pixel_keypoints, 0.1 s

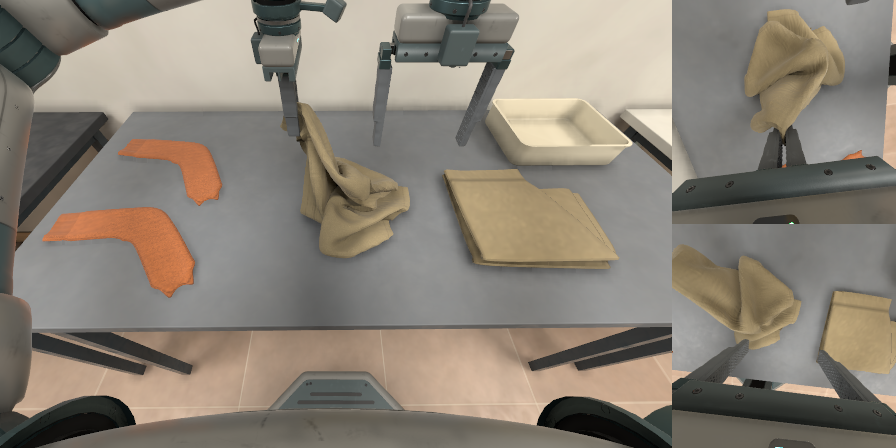R 137 -144 430, 0 61 80, 100 0 0, 128. L -84 -194 529, 0 60 80, 0 80 -60, 7. Base. Head 0 53. Camera 1287, 0 -60 -80

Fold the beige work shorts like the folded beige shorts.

R606245500 L432206411444324430445316425 B500500500
